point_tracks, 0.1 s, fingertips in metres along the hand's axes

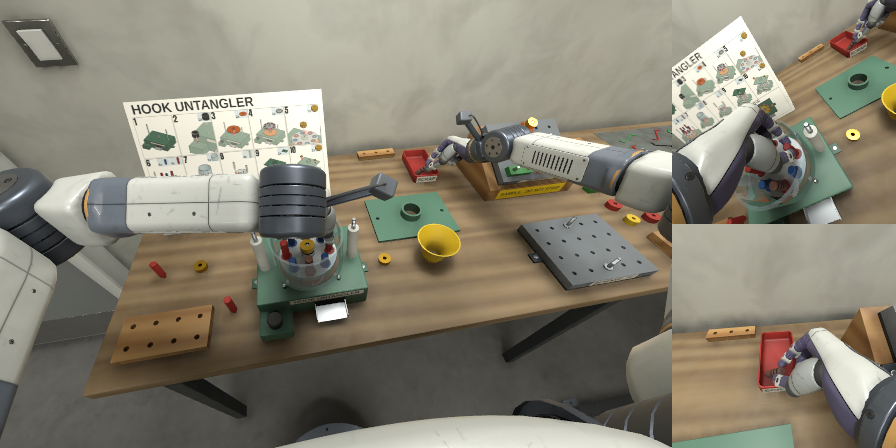R 269 -171 778, -56 43 71, 25 -72 64, 4, tips 15 33 125, 17 59 126, 6 45 63, -10 43 56, -22 41 51. L -14 17 498, 17 62 77, 17 75 -64, 2, tips 16 -34 124, 16 -57 125, 7 -45 62, -10 -43 56, -22 -42 50. Base. Head -10 49. Camera 523, 0 -66 -75
0: (466.1, 136.1, 0.692)
1: (428.4, 166.1, 0.770)
2: (428.7, 161.2, 0.785)
3 thumb: (0.015, 0.033, 0.125)
4 index: (0.017, 0.059, 0.126)
5 middle: (0.006, 0.045, 0.063)
6 ring: (-0.010, 0.043, 0.056)
7 little: (-0.022, 0.041, 0.051)
10: (311.8, 185.2, 0.406)
11: (328.1, 237.1, 0.491)
12: (326.2, 227.7, 0.505)
13 thumb: (0.016, -0.034, 0.124)
14 index: (0.016, -0.057, 0.125)
15 middle: (0.007, -0.045, 0.062)
16 ring: (-0.010, -0.043, 0.056)
17 little: (-0.022, -0.042, 0.050)
base: (0.000, 0.000, 0.000)
head: (-0.183, 0.849)

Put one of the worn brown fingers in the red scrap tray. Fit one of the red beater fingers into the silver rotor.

0: (466.1, 136.0, 0.692)
1: (428.3, 166.9, 0.767)
2: (428.7, 160.4, 0.788)
3 thumb: (0.015, 0.027, 0.124)
4 index: (0.015, 0.067, 0.125)
5 middle: (0.006, 0.045, 0.065)
6 ring: (-0.010, 0.042, 0.058)
7 little: (-0.022, 0.040, 0.052)
10: (312.0, 188.2, 0.410)
11: (328.0, 238.6, 0.496)
12: (326.4, 230.2, 0.509)
13 thumb: (0.018, -0.050, 0.119)
14 index: (0.018, -0.042, 0.120)
15 middle: (0.007, -0.045, 0.063)
16 ring: (-0.011, -0.042, 0.056)
17 little: (-0.021, -0.041, 0.051)
head: (-0.185, 0.849)
